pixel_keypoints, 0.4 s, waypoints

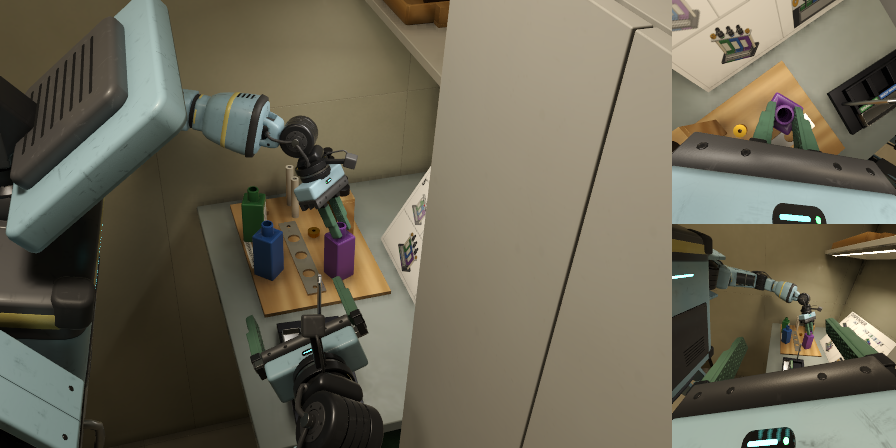R -50 106 970, -26 -53 81, 91 -41 2, 110. L 8 9 1558, 39 86 33, -53 50 -68, 24. Base. Camera 1081, 2 -80 -60

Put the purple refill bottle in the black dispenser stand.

R483719499414653499506591500 L480420491500502496506494486 B500500500
